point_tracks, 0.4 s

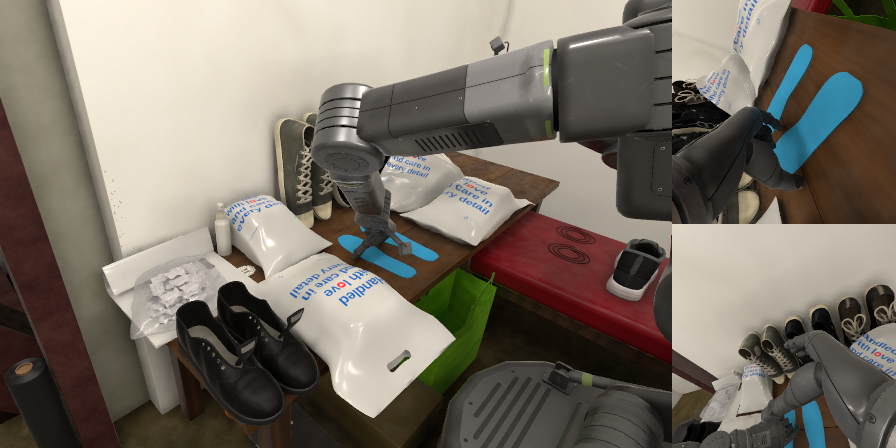R 199 -266 961, -80 57 -18, -49 -44 75, 96, tips 15 -12 123, 21 106 124, 4 106 125, -13 107 122, -28 104 102. L 81 61 1019, -38 60 70, -69 32 -65, 55, tips 15 1 125, 15 -94 125, 6 -44 74, -10 -40 66, -22 -39 60. Camera 558, 5 -87 -49
0: (457.4, 84.2, 0.983)
1: (436.0, 116.2, 0.918)
2: (404.3, 104.7, 1.005)
3: (0.015, -0.012, 0.123)
4: (0.021, 0.106, 0.124)
5: (0.004, 0.106, 0.125)
6: (-0.013, 0.107, 0.122)
7: (-0.028, 0.104, 0.102)
10: (390.3, 218.0, 0.935)
11: (357.6, 252.8, 0.995)
12: (376.6, 242.0, 1.044)
13: (0.015, 0.001, 0.125)
14: (0.015, -0.094, 0.125)
15: (0.006, -0.044, 0.074)
16: (-0.010, -0.040, 0.066)
17: (-0.022, -0.039, 0.060)

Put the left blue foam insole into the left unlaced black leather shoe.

0: (457.2, 84.4, 0.984)
1: (435.8, 116.5, 0.918)
2: (404.1, 104.9, 1.006)
10: (389.9, 218.5, 0.936)
11: (359.6, 251.8, 1.002)
12: (373.9, 243.7, 1.038)
13: (0.014, -0.004, 0.124)
14: (0.015, -0.086, 0.125)
15: (0.007, -0.044, 0.074)
17: (-0.021, -0.039, 0.060)
